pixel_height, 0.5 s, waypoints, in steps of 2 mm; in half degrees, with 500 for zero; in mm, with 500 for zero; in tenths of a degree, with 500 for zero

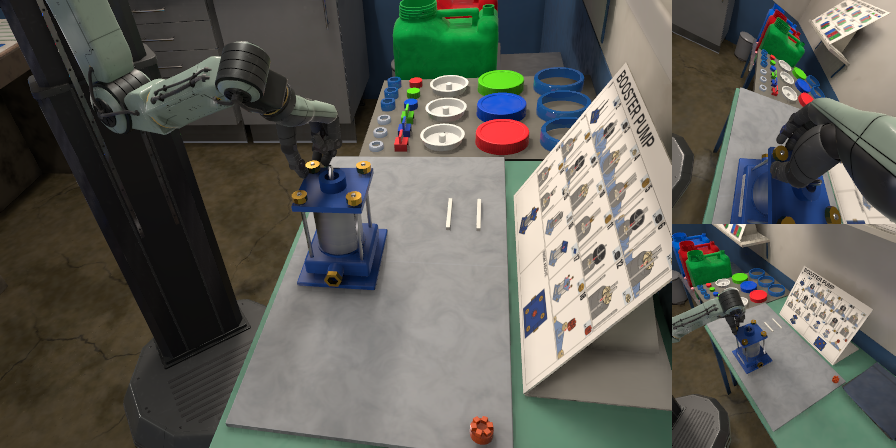R -115 543 889, 0 100 0, 62 0 78, 31, tips 20 32 148, 30 82 150, 8 82 149, -13 48 79. Base. Camera 1548, -8 61 79, 99 13 0

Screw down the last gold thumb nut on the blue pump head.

R310161503501498500502t499498501i500500500m500501501r500500501 B500500500
